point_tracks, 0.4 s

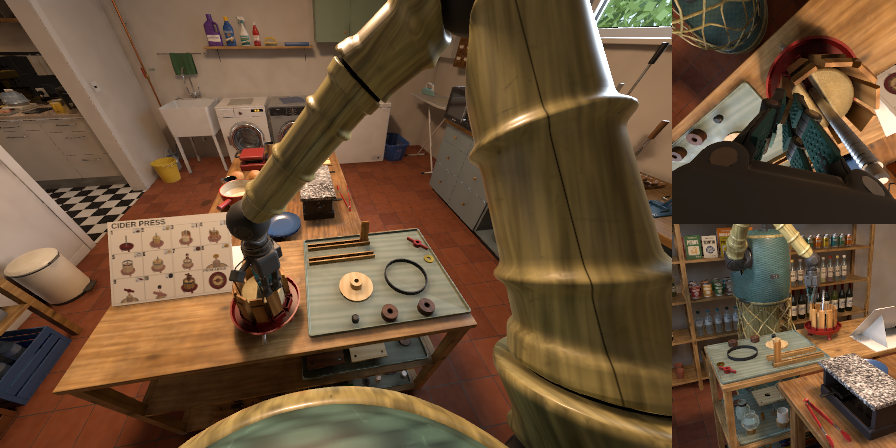R -180 168 612, 0 76 64, -70 -46 54, 8. Base. Head -8 40. Camera 739, 0 -77 -64
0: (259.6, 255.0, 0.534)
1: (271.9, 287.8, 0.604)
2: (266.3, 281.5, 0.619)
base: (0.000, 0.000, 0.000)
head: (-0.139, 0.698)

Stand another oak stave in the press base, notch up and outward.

0: (259.5, 255.6, 0.536)
1: (271.0, 287.3, 0.608)
2: (267.0, 282.8, 0.619)
head: (-0.137, 0.698)
